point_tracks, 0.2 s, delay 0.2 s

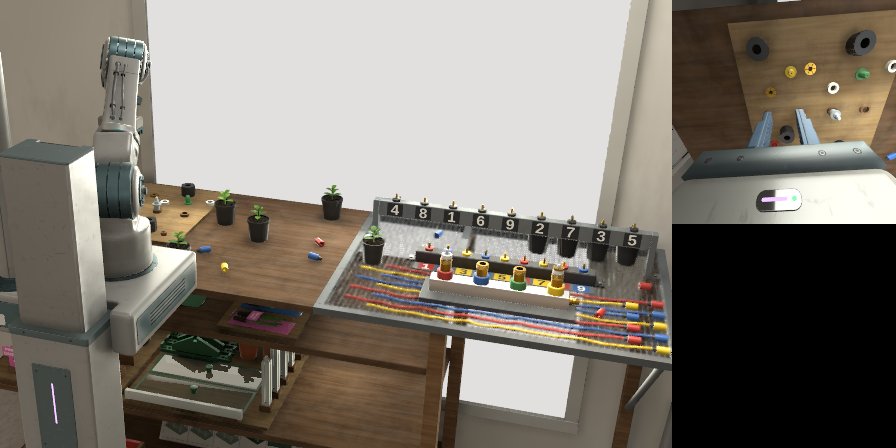R -580 -177 2434, -2 92 40, 97 11 -21, 34. Base. Camera 962, 3 -92 -40
0: (119.1, 115.6, 2.386)
1: (113.5, 157.1, 2.439)
2: (131.6, 159.0, 2.428)
base: (0.000, 0.000, 0.000)

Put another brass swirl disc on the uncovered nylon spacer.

0: (112.6, 134.2, 2.422)
1: (107.2, 174.7, 2.475)
2: (125.0, 176.7, 2.464)
